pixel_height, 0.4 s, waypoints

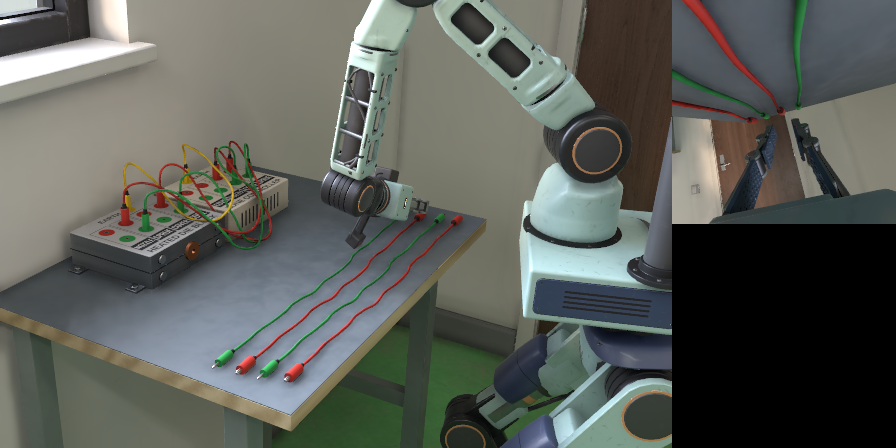R 160 590 1446, 45 39 80, -87 0 49, 29. Base. Camera 640, 1 40 92, 100 -3 0

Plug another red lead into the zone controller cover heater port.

R412205046500500499500
